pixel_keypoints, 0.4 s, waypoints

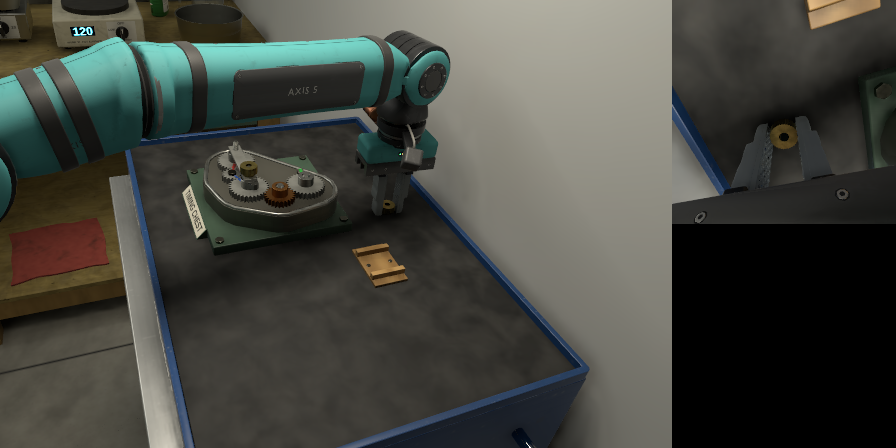R 82 -30 874, -8 80 60, -94 13 -30, 24. Camera 1467, 8 -80 -60

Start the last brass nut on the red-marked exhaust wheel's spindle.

R535314464530419466521424467
